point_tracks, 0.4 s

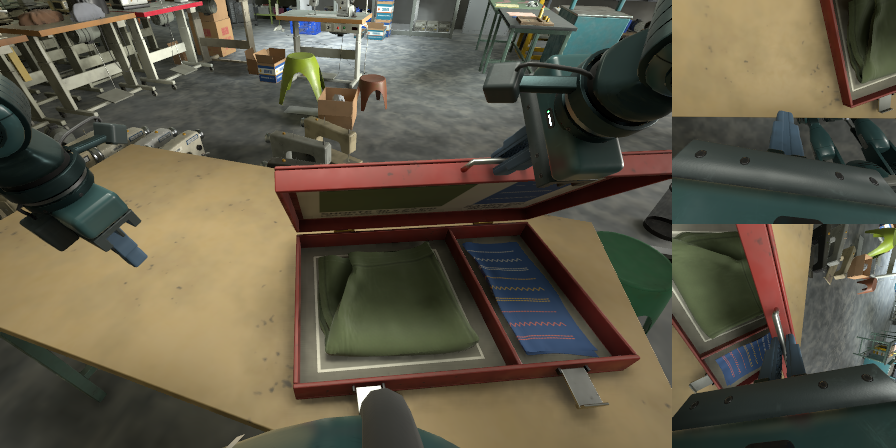R 211 -78 380, -6 17 98, -6 -98 17, 8. L -270 42 405, 9 63 77, 88 32 -36, 0. Base. Head 8 42. Camera 552, 0 -74 -67
0: (587.5, 108.6, 0.262)
1: (505.5, 170.9, 0.378)
2: (502.1, 149.9, 0.383)
10: (61.7, 190.4, 0.312)
11: (137.2, 257.0, 0.401)
12: (127.6, 251.7, 0.408)
base: (0.000, 0.000, 0.000)
head: (0.139, 0.732)

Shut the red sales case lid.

0: (570.4, 104.2, 0.269)
1: (495.3, 165.9, 0.385)
2: (492.4, 146.8, 0.390)
10: (61.9, 190.4, 0.312)
11: (137.3, 257.0, 0.401)
12: (127.7, 251.6, 0.409)
base: (-0.009, -0.014, 0.011)
